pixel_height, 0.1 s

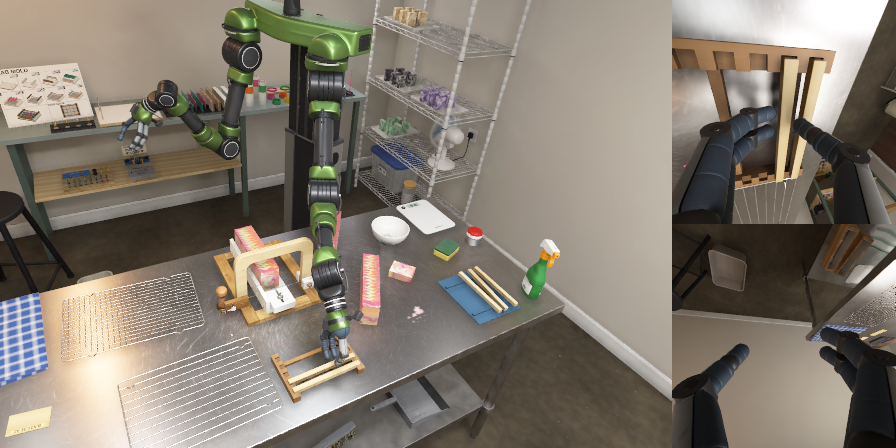R -708 777 1531, -43 77 -48, 75 0 -66, 79, tips 0 -48 146, 12 48 147, -12 48 147. L 80 1031 809, 1 96 -27, 47 -24 -85, 19, tips 0 19 145, 12 -18 147, -12 -18 147. Base. Camera 1078, 5 58 81, 100 -8 0

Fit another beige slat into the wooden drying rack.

R127141301500500500501t500500500i500500500m500500500 L335347086500500500499t500500500i500500500m500500500 B500500500
